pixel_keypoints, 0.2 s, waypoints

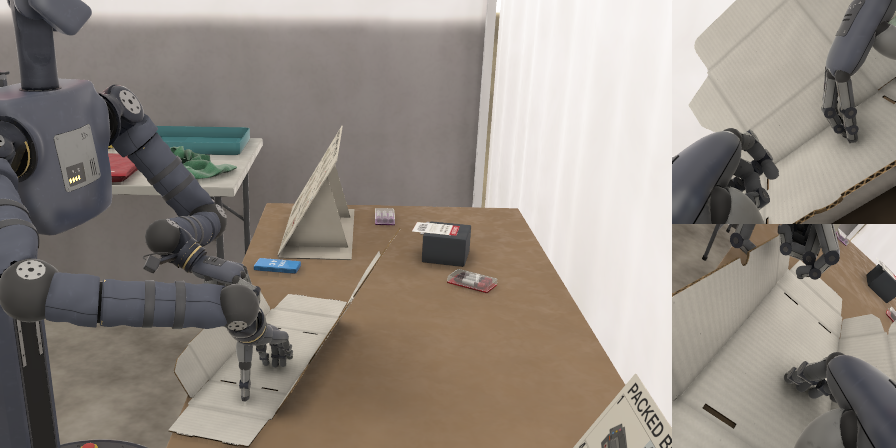R -143 278 1392, 1 94 35, 28 -34 90, 96, tips 15 -12 123, 21 106 124, 3 107 125, -13 107 122, -28 104 102. L -193 184 1532, 34 92 21, -90 25 36, 30, tips 15 -15 107, 16 -78 107, 6 -44 75, -10 -40 66, -22 -39 60. Base. Camera 1516, 1 -94 -33

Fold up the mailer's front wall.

R419648506408760503432714504t501503501i500500500m498504501r500500500l500500500 L395550493407634493425628494t501499499i499501500m500500500r500500500l500500500
